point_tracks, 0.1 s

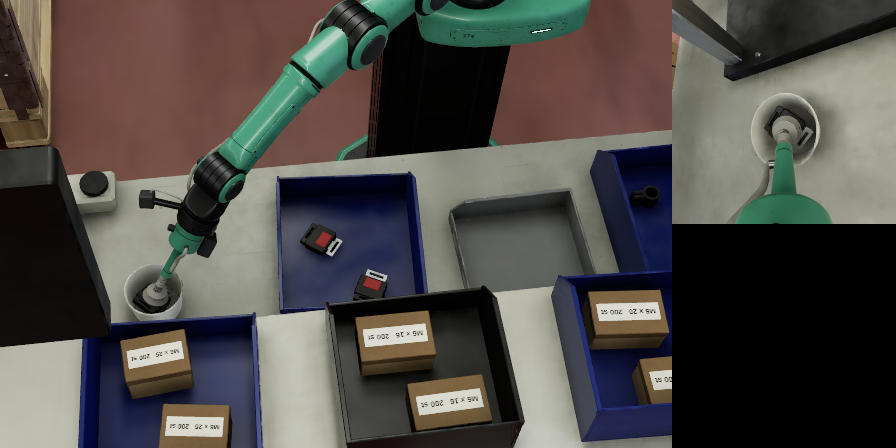R -317 132 1920, -48 76 45, -13 -56 82, 0. Camera 1742, 1 -52 -85
0: (179.1, 247.7, 1.867)
1: (150.1, 303.6, 1.912)
2: (150.2, 296.4, 1.929)

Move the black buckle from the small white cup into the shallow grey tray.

0: (178.0, 249.2, 1.869)
1: (146.7, 305.9, 1.908)
2: (146.5, 299.0, 1.924)
